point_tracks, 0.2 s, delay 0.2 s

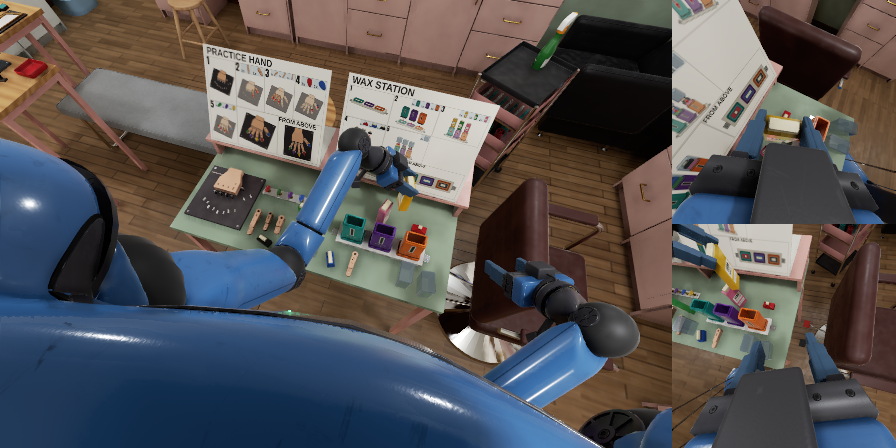R 371 94 627, -5 -26 97, 100 -7 3, 60. L 205 -111 788, 73 31 61, -1 89 -45, 49. Base. Camera 902, 0 -45 -89
0: (546.2, 292.8, 0.511)
1: (486.7, 267.1, 0.626)
2: (522.3, 264.5, 0.628)
10: (382.0, 163.5, 0.715)
11: (411.0, 193.2, 0.772)
12: (408.3, 172.3, 0.803)
base: (0.000, 0.000, 0.000)

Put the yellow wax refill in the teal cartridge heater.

0: (546.1, 292.9, 0.511)
1: (486.7, 267.2, 0.625)
2: (522.3, 264.6, 0.628)
10: (367.8, 174.4, 0.669)
11: (399.9, 190.7, 0.746)
12: (389.0, 173.6, 0.770)
